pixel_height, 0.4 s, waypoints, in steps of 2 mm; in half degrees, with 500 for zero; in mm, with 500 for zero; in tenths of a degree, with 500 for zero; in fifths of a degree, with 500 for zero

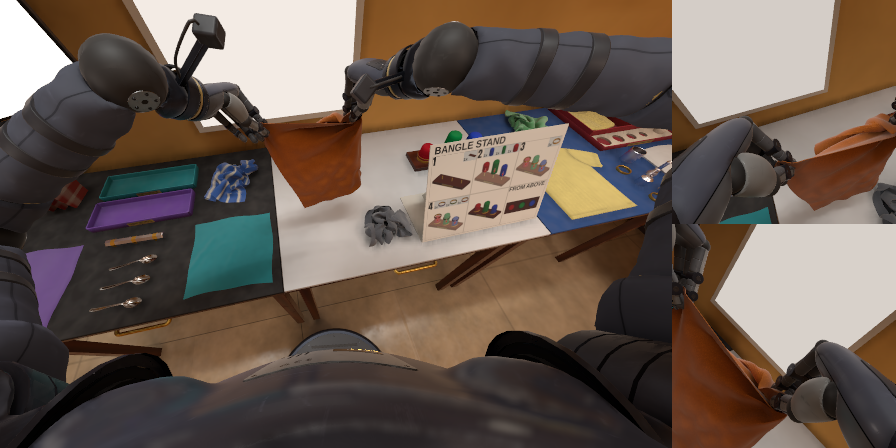R 33 276 448, -18 94 29, -50 -34 80, 0, tips 16 39 126, 22 53 126, 3 53 127, -12 47 122, -27 49 109. L -148 286 400, 49 87 10, 21 0 -98, 0, tips 16 -48 123, 22 -54 127, 4 -42 123, -12 -47 122, -28 -49 109. Base. Head -3 58. Camera 1428, 0 85 53, 100 0 0

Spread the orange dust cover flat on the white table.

R350112576500500500500t506545473i495473487m502485492r500501500 L261131571500499500500t504465477i496529486m502507496l500499500 B500500500
